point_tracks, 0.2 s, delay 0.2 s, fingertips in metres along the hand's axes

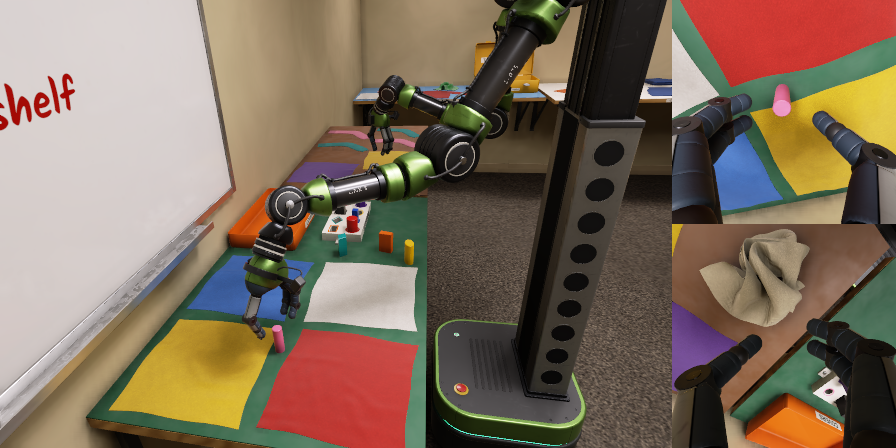R 167 -285 1545, 6 89 45, 55 35 -76, 43, tips 0 -30 145, 12 30 147, -12 30 147. L -123 193 811, 5 89 46, -60 40 -70, 59, tips 0 37 145, 12 -39 147, -12 -39 147. Base. Camera 614, -6 -89 -46
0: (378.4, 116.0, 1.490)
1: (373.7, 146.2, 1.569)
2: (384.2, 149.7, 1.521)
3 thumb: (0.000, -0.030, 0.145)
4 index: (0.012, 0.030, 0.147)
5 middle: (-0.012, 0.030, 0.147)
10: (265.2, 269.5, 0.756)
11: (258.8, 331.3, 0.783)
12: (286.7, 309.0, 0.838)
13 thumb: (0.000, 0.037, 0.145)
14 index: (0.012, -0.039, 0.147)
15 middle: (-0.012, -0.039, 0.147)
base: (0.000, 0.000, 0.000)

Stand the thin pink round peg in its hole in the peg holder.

3 thumb: (0.000, -0.031, 0.145)
10: (266.1, 275.2, 0.760)
11: (261.1, 335.3, 0.790)
12: (286.1, 315.1, 0.840)
13 thumb: (0.000, 0.033, 0.145)
14 index: (0.012, -0.034, 0.146)
15 middle: (-0.012, -0.034, 0.146)
